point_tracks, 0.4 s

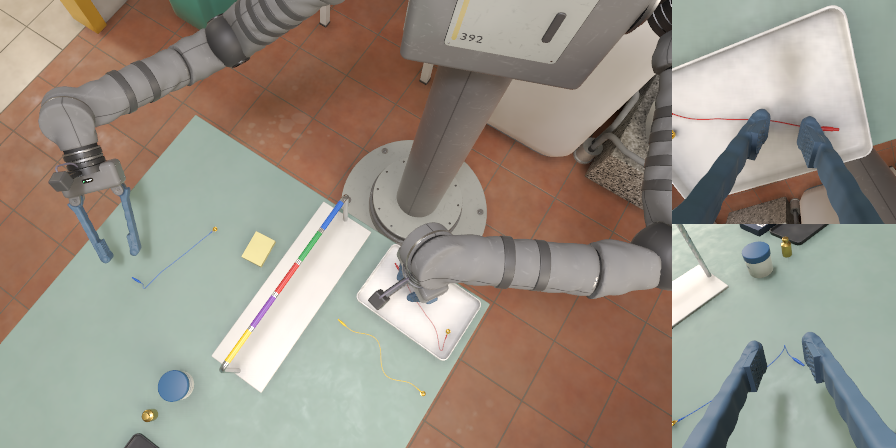R -400 48 920, 22 93 30, -96 26 -8, 36. L 146 119 973, 1 29 96, -42 -87 26, 28. Camera 988, 0 -29 -96
0: (95.2, 187.5, 0.884)
1: (134.0, 245.0, 0.922)
2: (103.9, 252.9, 0.918)
10: (419.1, 271.9, 0.858)
11: (404.1, 272.8, 0.980)
12: (415.3, 294.8, 0.967)

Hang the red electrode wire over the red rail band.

0: (95.1, 187.5, 0.884)
1: (134.0, 245.0, 0.922)
2: (103.9, 252.9, 0.918)
10: (418.1, 272.2, 0.864)
11: (404.6, 275.4, 0.984)
12: (413.3, 292.7, 0.974)
